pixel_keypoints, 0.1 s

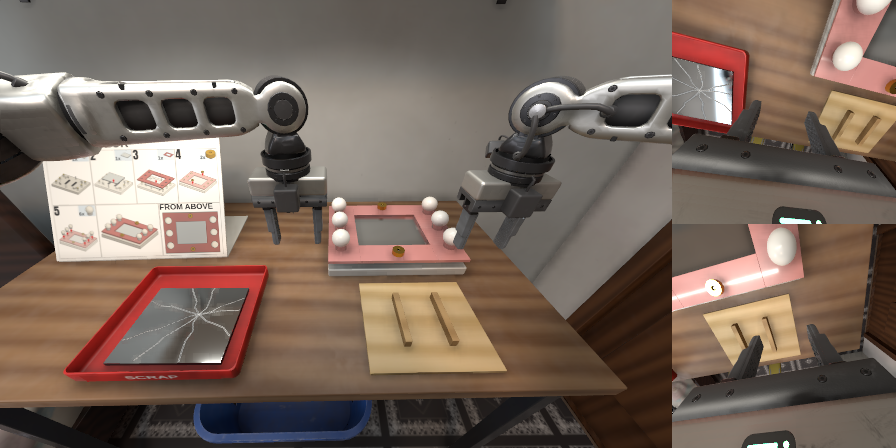R 252 29 391, 0 81 59, 100 -1 2, 62. L -69 21 401, 0 81 58, 100 -2 2, 62. Base. Head 6 36. Camera 1177, 0 -81 -58

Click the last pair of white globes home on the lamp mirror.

R694446354628551379681550380 L418434385459535405409536404 B500500500
